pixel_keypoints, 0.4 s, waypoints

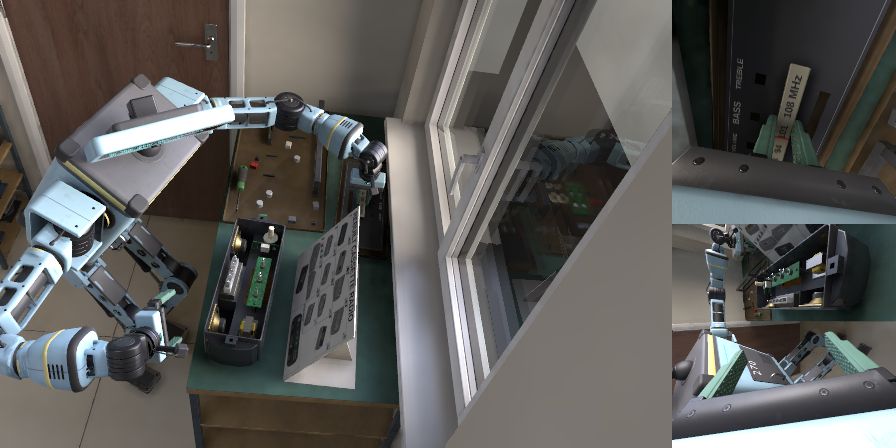R -383 218 1390, 19 -25 95, 7 97 24, 108. L 90 -80 2009, -13 65 75, -99 -15 -4, 22. Base. Camera 1461, 13 -65 -75

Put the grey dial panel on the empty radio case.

L531422495521458495530461495
